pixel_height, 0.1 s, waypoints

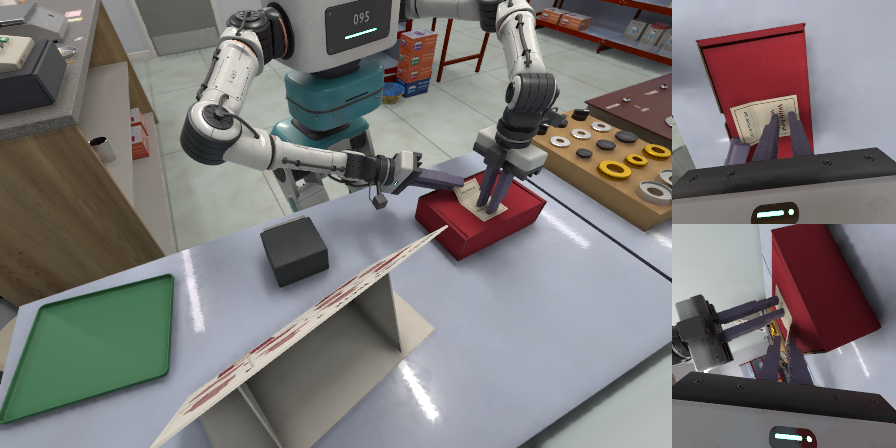R 269 500 595, 96 26 4, -25 87 42, 13. L 331 516 537, 1 100 -3, 46 -3 -89, 18. Base. Camera 603, -2 73 69, 100 3 0

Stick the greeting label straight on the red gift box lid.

R437179117500500500500 L486205084499500499499 B500500500
